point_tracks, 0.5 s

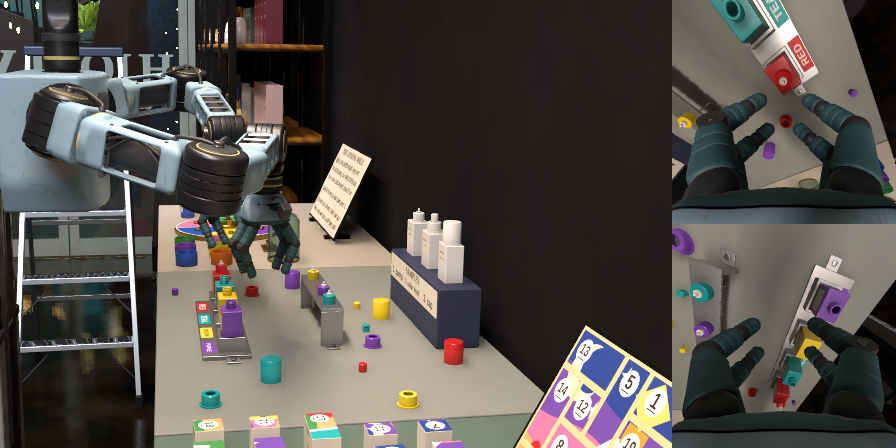R -127 75 1615, -3 98 19, -87 7 -49, 48, tips 19 -32 131, 19 32 131, -19 32 131, -19 -32 131. L -218 35 1836, 0 98 20, -90 -9 42, 36, tips 19 26 131, 19 -26 131, -19 -19 129, -19 19 130. Base. Camera 523, 2 -98 -19
0: (264.2, 198.6, 1.592)
1: (280.5, 263.5, 1.632)
2: (245.9, 267.0, 1.598)
3: (0.019, -0.032, 0.131)
4: (0.019, 0.032, 0.131)
5: (-0.019, 0.032, 0.131)
6: (-0.019, -0.032, 0.131)
10: (226.0, 181.5, 1.813)
11: (215.7, 238.9, 1.848)
12: (239.1, 241.5, 1.825)
13: (0.019, 0.026, 0.131)
14: (0.019, -0.026, 0.131)
15: (-0.019, -0.019, 0.129)
16: (-0.019, 0.019, 0.130)
base: (0.000, 0.000, 0.000)

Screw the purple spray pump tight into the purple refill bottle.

0: (304.5, 200.0, 1.663)
1: (315.7, 260.6, 1.712)
2: (291.6, 267.0, 1.660)
3: (0.019, -0.033, 0.131)
10: (230.8, 174.2, 1.828)
11: (219.5, 231.2, 1.862)
12: (243.2, 234.0, 1.839)
14: (0.019, -0.027, 0.131)
15: (-0.019, -0.026, 0.131)
16: (-0.019, 0.026, 0.131)
